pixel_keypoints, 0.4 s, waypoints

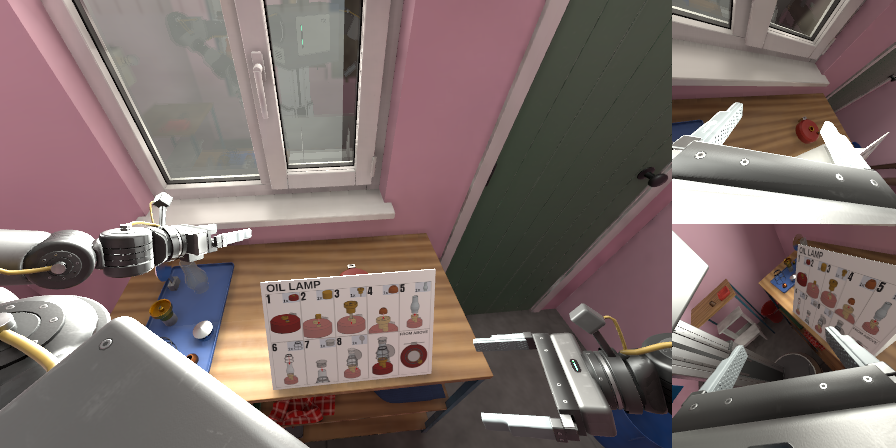R 223 228 398, -83 27 48, 33 -45 83, 110. L -259 17 647, 48 -15 86, 87 9 -47, 110. Base. Camera 1575, 0 -73 -68

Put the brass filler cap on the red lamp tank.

R753729501 L339524506402516522376508492 B500500501
